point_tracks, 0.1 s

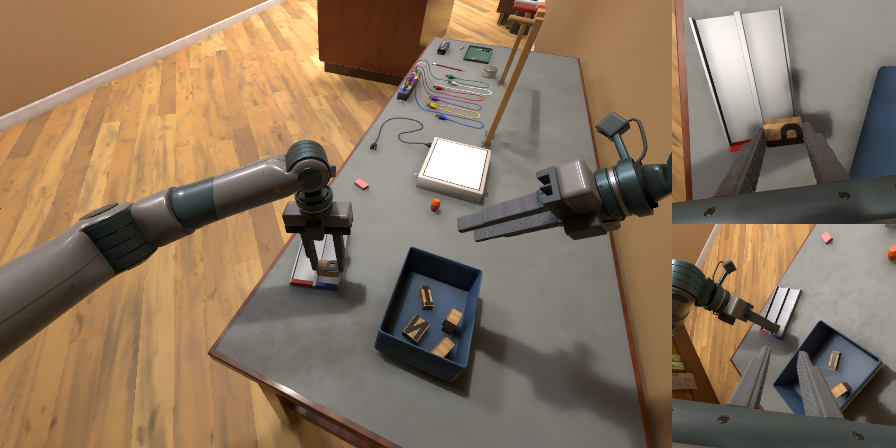R 223 8 503, -63 26 73, 77 33 54, 37. L -18 91 705, 11 73 68, 98 3 -20, 49. Camera 648, 1 -67 -74
0: (559.4, 205.4, 0.415)
1: (463.6, 221.8, 0.488)
2: (482.4, 233.3, 0.519)
10: (319.0, 224.6, 0.623)
11: (342.0, 263.9, 0.698)
12: (312.2, 262.4, 0.711)

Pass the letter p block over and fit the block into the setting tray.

0: (559.4, 205.5, 0.415)
1: (463.6, 221.8, 0.487)
2: (482.3, 233.3, 0.518)
10: (319.1, 226.3, 0.627)
11: (339.7, 265.1, 0.703)
12: (314.4, 263.7, 0.714)
